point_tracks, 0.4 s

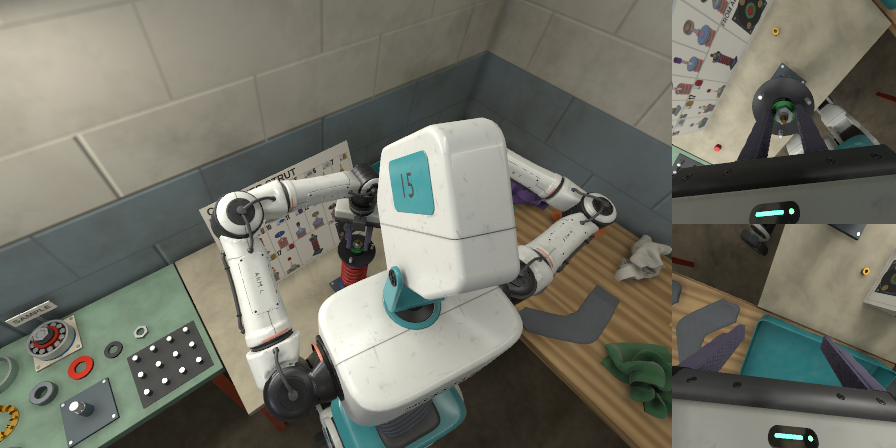R 363 -40 1080, -2 60 80, -76 -53 38, 128. L 62 58 980, -2 61 79, 98 15 -9, 37. Base. Camera 1856, 2 -61 -80
0: (462.1, 184.0, 0.984)
1: (471.6, 222.7, 1.052)
2: (429.8, 198.7, 1.108)
10: (359.7, 217.2, 0.885)
11: (366.6, 244.8, 0.978)
12: (346.8, 241.8, 0.983)
base: (0.000, 0.000, 0.000)

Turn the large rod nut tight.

0: (462.2, 184.1, 0.984)
1: (471.6, 222.8, 1.052)
2: (429.9, 198.8, 1.108)
10: (359.6, 217.4, 0.885)
11: (363.4, 237.7, 0.993)
12: (349.5, 249.0, 0.968)
